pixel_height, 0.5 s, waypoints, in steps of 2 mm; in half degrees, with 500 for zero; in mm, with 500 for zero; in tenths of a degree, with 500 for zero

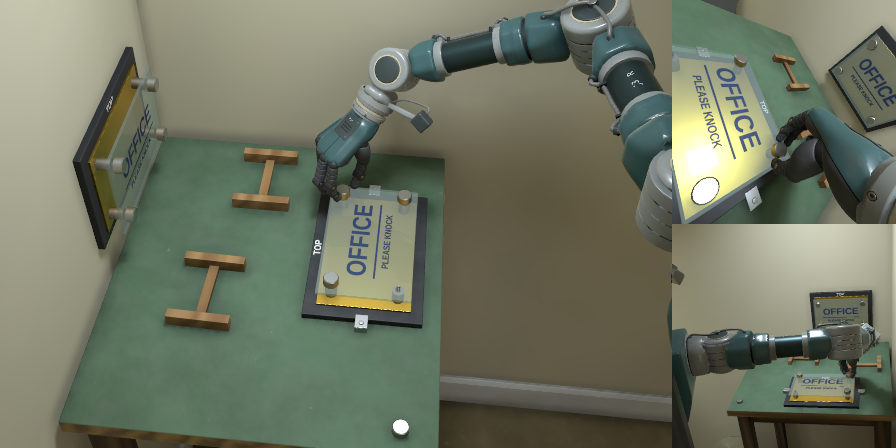R 26 1008 1026, 1 100 1, -84 1 -54, 26, tips 15 26 125, 24 67 126, 7 67 125, -10 40 66, -22 39 59. Base. Camera 1919, 1 73 68, 100 -1 0

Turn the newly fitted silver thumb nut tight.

R342186456499470501499t500500500m500500500r500500499l500500500 B500500500
